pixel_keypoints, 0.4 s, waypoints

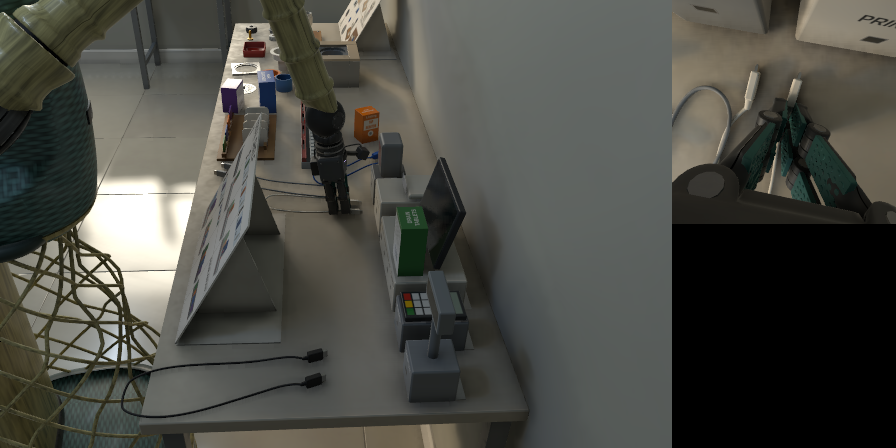R 8 -44 1503, 14 82 56, -9 58 -81, 7. Base. Camera 853, 1 -82 -58

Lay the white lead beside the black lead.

R495398491503461490502468494 B500500500
